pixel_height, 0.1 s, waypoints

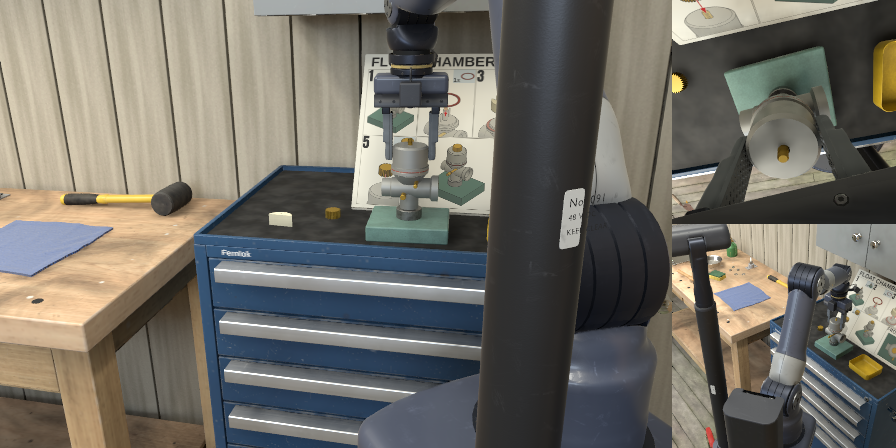R 113 230 968, 0 100 0, 99 0 -14, 56. Base. Camera 366, -1 34 94, 100 2 0

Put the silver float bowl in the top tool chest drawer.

R410119186500500500492 B500500500
